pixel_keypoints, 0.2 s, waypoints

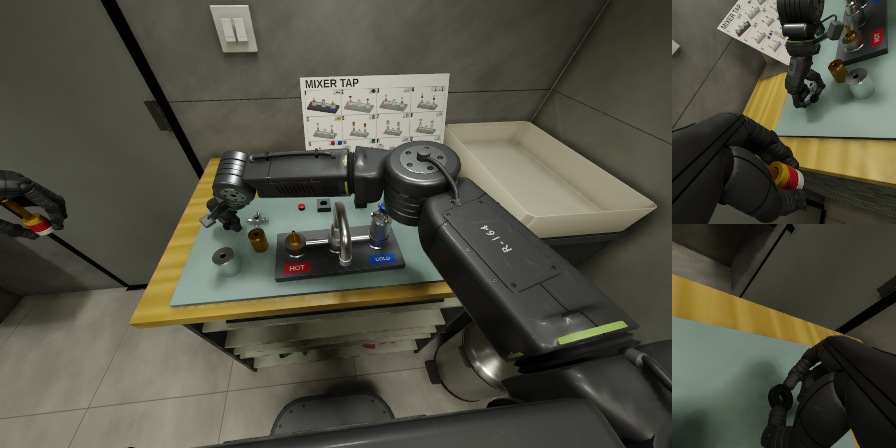R -256 6 544, 0 67 74, -83 -41 37, 9, tips 14 24 90, 15 55 91, 5 36 57, -8 34 52, -17 33 47. L -451 4 346, 0 67 75, -62 59 -53, 15, tips 12 -23 104, 20 -50 105, 5 -51 105, -8 -36 47, -18 -35 43. Base. Head -6 48. Camera 443, 0 -67 -74

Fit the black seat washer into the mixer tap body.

R398414338418491364415483369t501505498i501495498m500501496r500501497l500502497 L125398503201507511219495490t502487497i499507498m500505498r500501500l500500500 B500500500
